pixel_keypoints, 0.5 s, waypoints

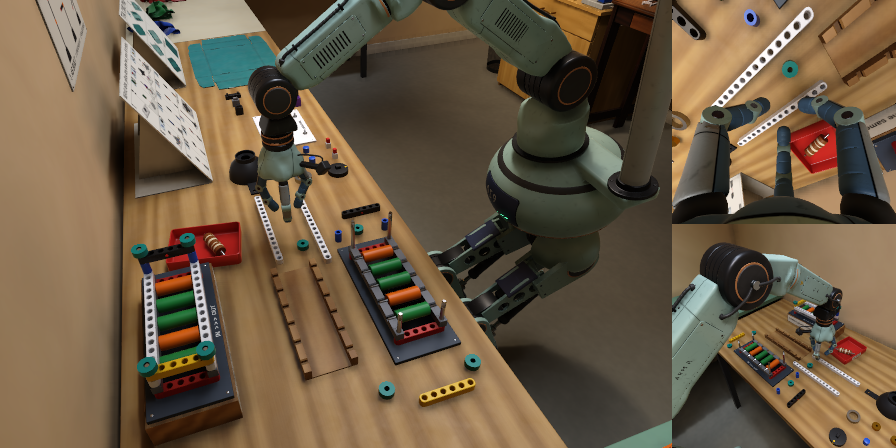R -103 -34 983, 3 77 63, -78 41 -47, 38, tips 0 -27 147, 24 14 147, -23 13 147. Base. Camera 683, -3 -77 -64

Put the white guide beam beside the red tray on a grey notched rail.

R418407579436472565414479582t500501500i500500500m500500500 B500500500
